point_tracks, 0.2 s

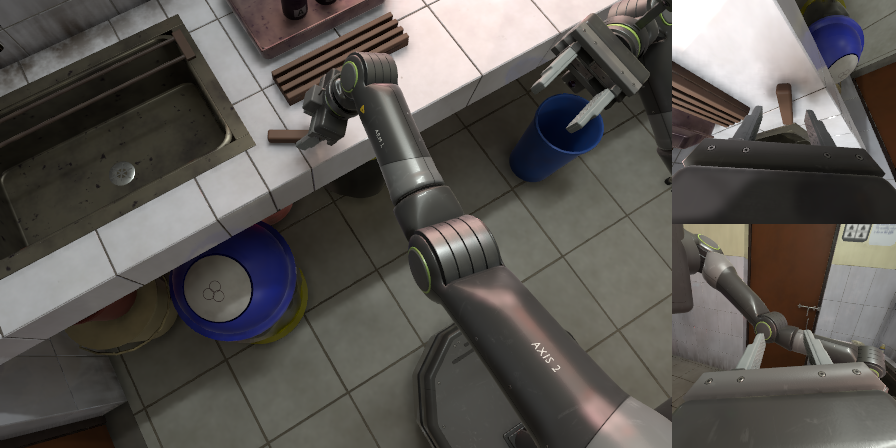R 279 -151 564, -69 64 -32, -68 -74 -1, 55. L -53 -178 836, -49 16 86, -18 94 -28, 61. Camera 1623, 0 -28 -96
0: (608.1, 51.5, 0.603)
1: (580.0, 124.2, 0.565)
2: (539.3, 79.6, 0.564)
10: (338.2, 100.5, 0.733)
11: (301.7, 145.9, 0.825)
12: (310.5, 107.2, 0.847)

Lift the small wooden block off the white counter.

0: (608.0, 51.4, 0.603)
1: (580.0, 124.1, 0.565)
2: (539.3, 79.5, 0.564)
10: (335.8, 105.8, 0.749)
11: (299.9, 149.5, 0.841)
12: (308.7, 111.4, 0.864)
